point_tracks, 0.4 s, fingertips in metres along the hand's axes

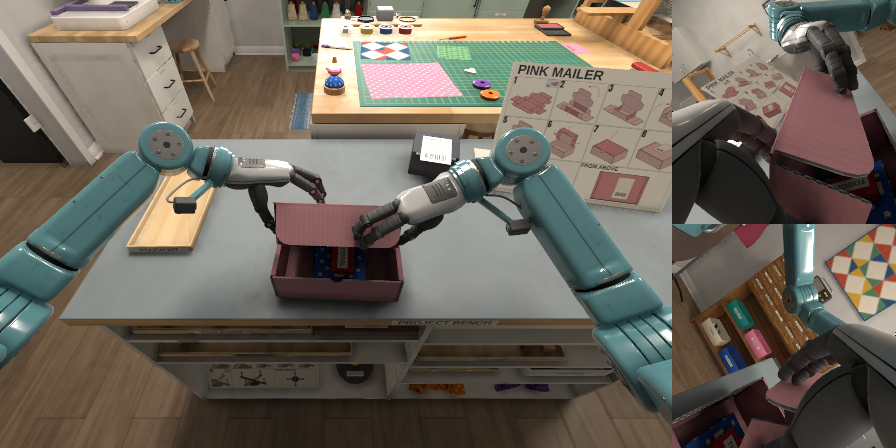R 80 25 493, -48 55 69, -83 -1 -56, 73, tips 15 4 125, 21 89 125, 4 95 125. L -69 -17 536, 41 67 62, -87 48 5, 78, tips 15 -1 125, 21 -94 125, 4 -93 125. Base. Head 0 48. Camera 1330, 0 -67 -74
0: (435.3, 193.3, 0.411)
1: (403.6, 238.0, 0.519)
2: (361.9, 238.9, 0.467)
3 thumb: (0.015, 0.004, 0.125)
4 index: (0.021, 0.089, 0.125)
5 middle: (0.004, 0.095, 0.125)
10: (258.4, 159.5, 0.462)
11: (272.6, 226.7, 0.539)
12: (320.3, 200.1, 0.534)
13 thumb: (0.015, -0.001, 0.125)
14 index: (0.021, -0.094, 0.125)
15 middle: (0.004, -0.093, 0.125)
base: (0.000, 0.000, 0.000)
head: (0.000, 0.839)

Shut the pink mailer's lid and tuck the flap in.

0: (423.2, 208.9, 0.398)
1: (409.1, 250.9, 0.508)
2: (360.1, 253.4, 0.476)
3 thumb: (0.016, 0.005, 0.125)
4 index: (0.021, 0.090, 0.125)
5 middle: (0.004, 0.092, 0.125)
10: (268.4, 160.8, 0.455)
11: (271.0, 224.7, 0.537)
12: (318.8, 209.9, 0.533)
13 thumb: (0.015, -0.004, 0.125)
14 index: (0.021, -0.090, 0.126)
15 middle: (0.004, -0.092, 0.125)
